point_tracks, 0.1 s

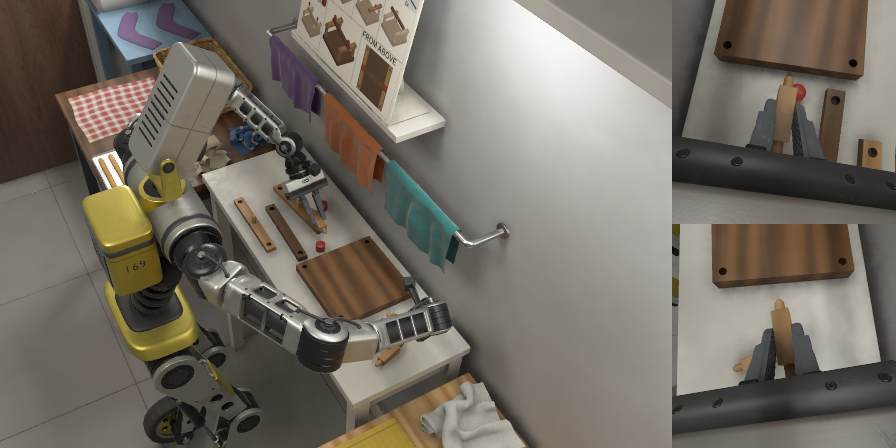R 149 231 1763, -27 17 95, 81 -48 32, 19. L -49 -17 2025, 35 92 20, -89 39 -25, 19. Base. Camera 1485, 1 -71 -70
0: (418.3, 319.3, 1.650)
1: (392.2, 326.5, 1.757)
2: (405.4, 317.7, 1.769)
10: (300.3, 175.0, 2.001)
11: (310.0, 219.5, 2.020)
12: (323.0, 213.8, 2.029)
base: (0.000, 0.000, 0.000)

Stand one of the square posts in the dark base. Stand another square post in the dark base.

0: (412.3, 312.3, 1.648)
1: (392.4, 321.8, 1.758)
2: (398.6, 316.4, 1.765)
10: (300.6, 175.0, 1.982)
11: (312.4, 218.0, 2.013)
12: (319.5, 215.2, 2.016)
